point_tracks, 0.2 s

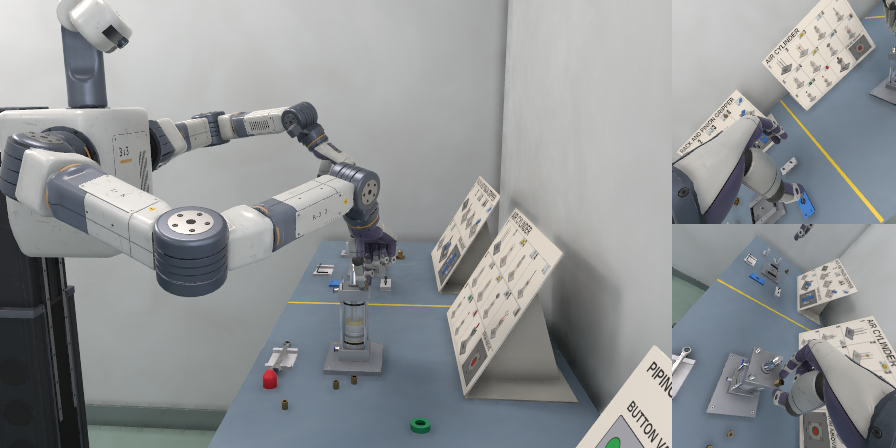R 56 108 1165, 1 98 19, 38 -18 91, 8, tips 15 30 124, 15 64 126, 7 43 70, -10 40 63, -22 41 58. L 8 -69 1539, 1 98 20, -97 -4 26, 72, tips 15 -4 124, 23 -90 126, 6 -90 125, -10 -40 66, -21 -39 59. Base. Camera 517, -1 -98 -20
0: (364.4, 217.7, 1.143)
1: (361.9, 281.5, 1.152)
2: (366.9, 277.7, 1.178)
3: (0.015, 0.030, 0.124)
4: (0.015, 0.064, 0.126)
5: (0.007, 0.043, 0.070)
6: (-0.010, 0.040, 0.063)
7: (-0.022, 0.041, 0.058)
10: (337.4, 147.7, 1.515)
11: (320.5, 194.9, 1.551)
12: (355.7, 196.0, 1.528)
13: (0.015, -0.004, 0.124)
14: (0.023, -0.090, 0.126)
15: (0.006, -0.090, 0.125)
16: (-0.010, -0.040, 0.066)
17: (-0.021, -0.039, 0.059)
base: (0.000, 0.000, 0.000)

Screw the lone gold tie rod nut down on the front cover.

0: (364.2, 217.7, 1.143)
1: (364.7, 281.4, 1.153)
2: (363.8, 277.3, 1.180)
3: (0.015, 0.031, 0.124)
4: (0.015, 0.063, 0.125)
5: (0.007, 0.043, 0.072)
6: (-0.010, 0.040, 0.064)
7: (-0.021, 0.040, 0.059)
10: (337.5, 147.7, 1.515)
11: (320.6, 194.9, 1.551)
12: (355.8, 196.0, 1.528)
15: (0.006, -0.091, 0.125)
17: (-0.021, -0.039, 0.058)
